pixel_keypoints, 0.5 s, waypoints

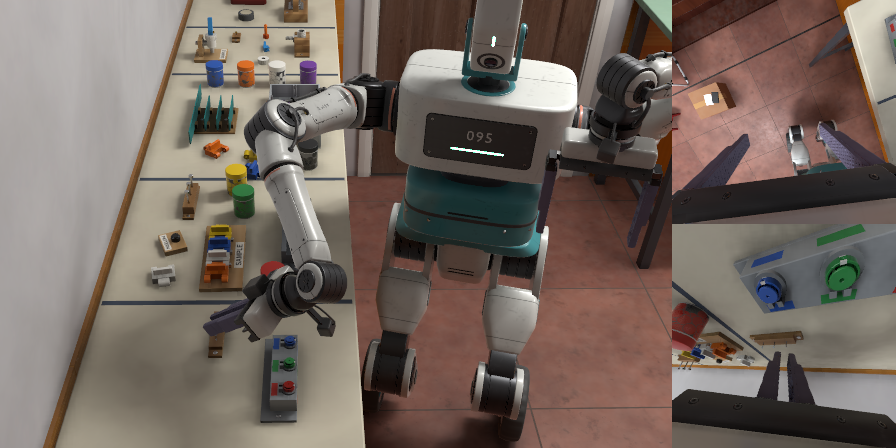R -207 172 1339, -72 32 62, -38 56 -74, 13. L 393 10 1221, -2 79 61, -97 -16 18, 128. Base. Camera 1008, 2 -79 -61

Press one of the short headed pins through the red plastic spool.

R425624503384642503375660503 L765412501 B499500500
